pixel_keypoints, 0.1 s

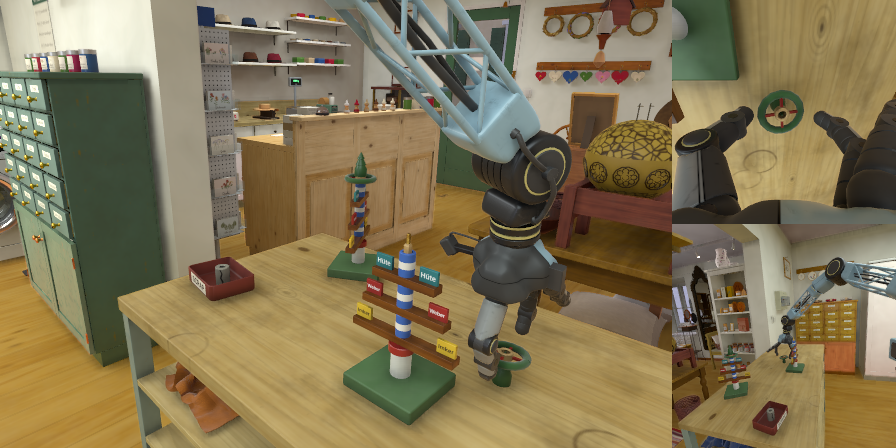R 247 171 655, 12 88 46, 69 -41 60, 83, tips 0 -55 176, 30 124 158, 0 52 178, -30 125 157. Camera 431, 1 -95 -31

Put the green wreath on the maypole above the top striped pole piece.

R674571505650706497685647503t500499500i500500500m500500500r500500500
